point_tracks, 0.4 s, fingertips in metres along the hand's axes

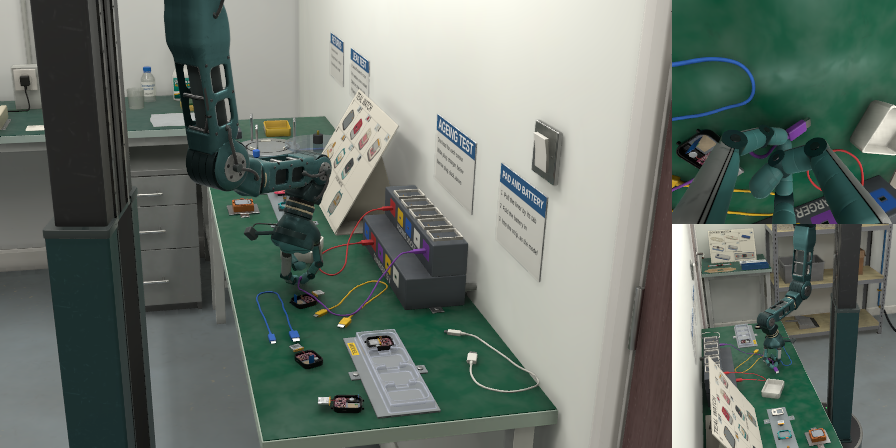R -83 114 1852, -1 82 58, 43 -52 74, 9, tips 0 -5 146, -18 -11 99, -10 6 150. Base. Camera 775, 1 -94 -35
0: (295.0, 230.8, 1.783)
1: (292.4, 281.0, 1.842)
2: (298.7, 273.3, 1.863)
3 thumb: (0.000, -0.005, 0.146)
4 index: (-0.018, -0.011, 0.099)
5 middle: (-0.010, 0.006, 0.150)
base: (0.000, 0.000, 0.000)

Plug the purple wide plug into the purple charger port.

0: (298.6, 222.3, 1.765)
1: (292.3, 270.2, 1.832)
2: (299.0, 262.0, 1.853)
3 thumb: (0.000, 0.009, 0.137)
4 index: (-0.019, -0.011, 0.099)
5 middle: (0.008, -0.004, 0.138)
